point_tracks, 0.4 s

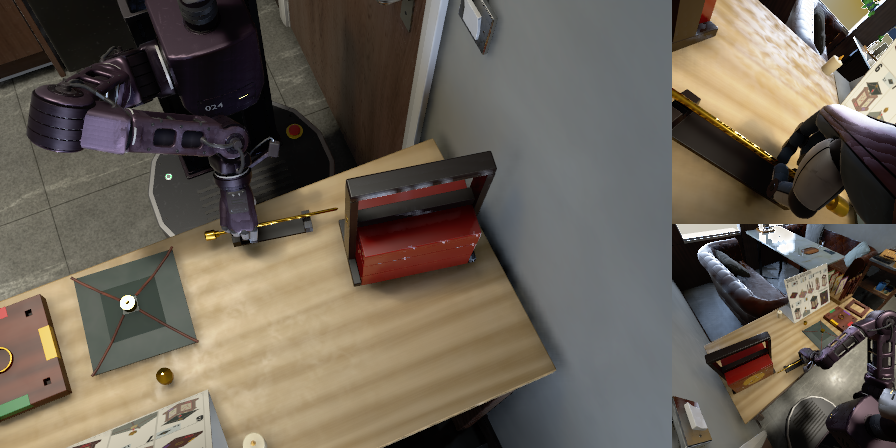R -155 10 1372, 1 38 92, 15 91 -38, 0, tips 15 30 90, 16 43 92, 5 37 56, -8 33 50, -18 33 45. Base. Camera 1301, 0 -38 -92
0: (242.3, 201.8, 1.261)
1: (249.9, 223.5, 1.375)
2: (251.1, 233.5, 1.368)
3: (0.015, 0.030, 0.090)
4: (0.016, 0.043, 0.092)
5: (0.005, 0.037, 0.056)
6: (-0.008, 0.033, 0.050)
7: (-0.018, 0.033, 0.045)
base: (0.000, 0.000, 0.000)

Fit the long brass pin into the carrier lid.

0: (240.9, 198.4, 1.248)
1: (248.7, 220.6, 1.363)
2: (249.9, 230.7, 1.355)
3: (0.016, 0.039, 0.085)
4: (0.018, 0.033, 0.084)
5: (0.005, 0.038, 0.052)
6: (-0.008, 0.034, 0.048)
7: (-0.018, 0.034, 0.043)
